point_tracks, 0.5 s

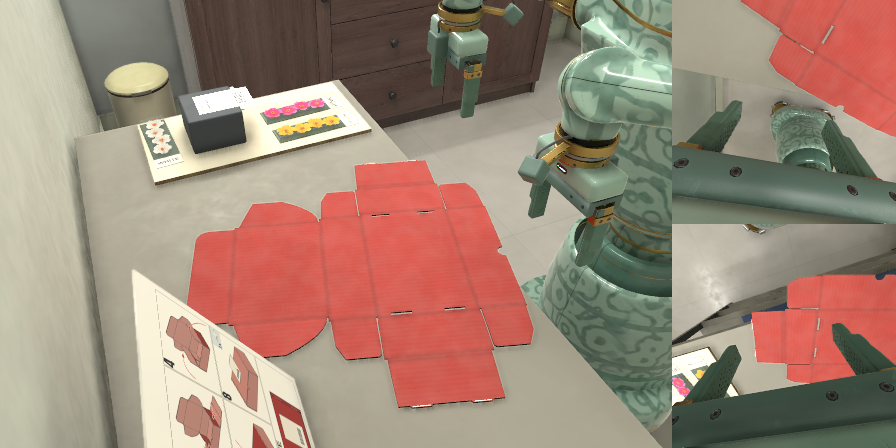R 196 -221 1028, 3 75 66, 31 62 -72, 104. L 292 10 789, 3 76 65, -35 -60 72, 91. Base. Camera 703, -3 -75 -66
0: (458.0, 24.0, 0.949)
1: (435.2, 76.5, 1.073)
2: (467.8, 110.4, 0.983)
10: (580.7, 153.4, 0.711)
11: (534.3, 205.6, 0.829)
12: (586.7, 257.8, 0.749)
base: (0.000, 0.000, 0.000)

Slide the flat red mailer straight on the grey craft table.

0: (447.1, 41.2, 0.954)
1: (452.6, 95.2, 1.066)
2: (427.8, 122.7, 0.999)
10: (474.9, 203.0, 0.740)
11: (458.2, 256.5, 0.841)
12: (470.6, 288.0, 0.796)
